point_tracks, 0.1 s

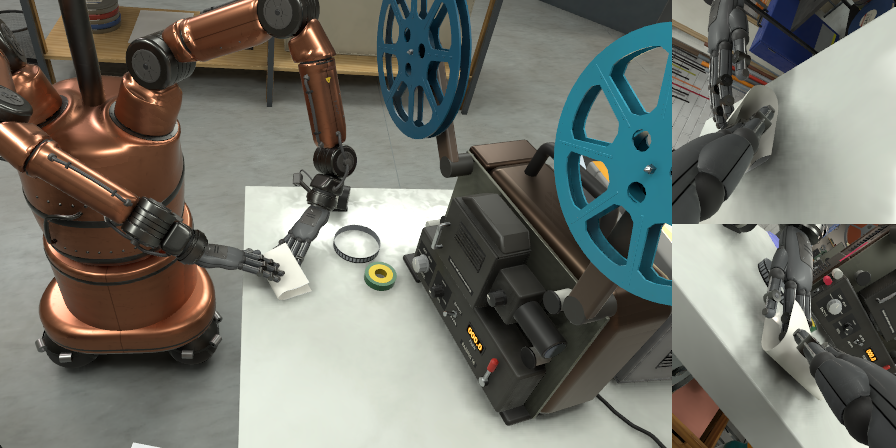R -192 115 1048, 13 76 64, 99 -16 -1, 25, tips 47 87 62, 22 120 81, 3 129 85, -15 122 82. L -70 70 1139, -4 82 57, 47 -49 74, 24, tips 47 -87 63, 23 -120 82, 4 -128 86, -15 -121 82. Camera 1579, 11 -72 -68
0: (220.1, 236.0, 0.971)
1: (225.4, 283.6, 1.048)
2: (247.9, 280.0, 1.048)
3: (0.047, 0.087, 0.062)
4: (0.022, 0.120, 0.081)
5: (0.003, 0.129, 0.085)
6: (-0.015, 0.122, 0.082)
10: (302.1, 208.9, 1.070)
11: (307.1, 250.7, 1.155)
12: (296.4, 261.8, 1.122)
13: (0.047, -0.087, 0.063)
14: (0.023, -0.120, 0.082)
15: (0.004, -0.128, 0.086)
16: (-0.015, -0.121, 0.082)

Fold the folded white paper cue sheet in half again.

0: (220.4, 236.5, 0.972)
1: (225.7, 284.0, 1.048)
2: (248.1, 280.4, 1.048)
5: (0.004, 0.129, 0.086)
6: (-0.015, 0.121, 0.081)
10: (301.4, 206.7, 1.065)
11: (306.5, 248.4, 1.150)
12: (297.2, 258.4, 1.122)
13: (0.048, -0.087, 0.063)
15: (0.006, -0.116, 0.097)
